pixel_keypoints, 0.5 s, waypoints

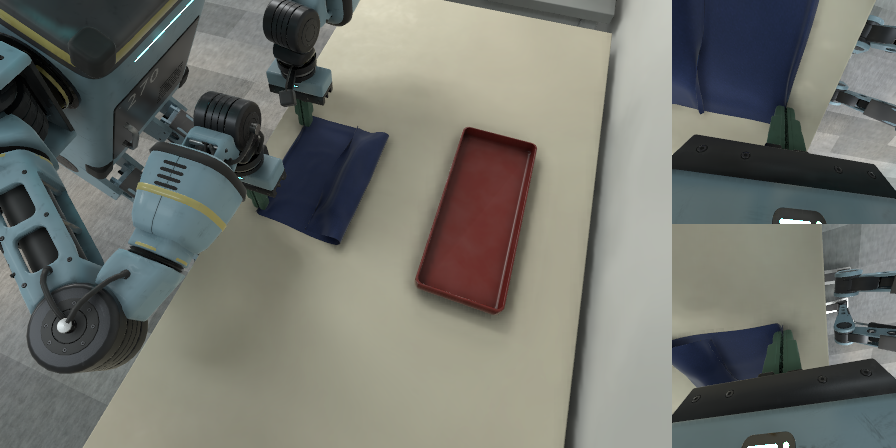R -138 -42 745, 5 48 88, -93 -30 22, 2. L -63 -217 839, 4 49 87, -93 -31 22, 2. Base. Camera 1440, -4 -48 -87

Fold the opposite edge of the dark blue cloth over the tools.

R426388424443457437435453435 L482247436482324444490327445
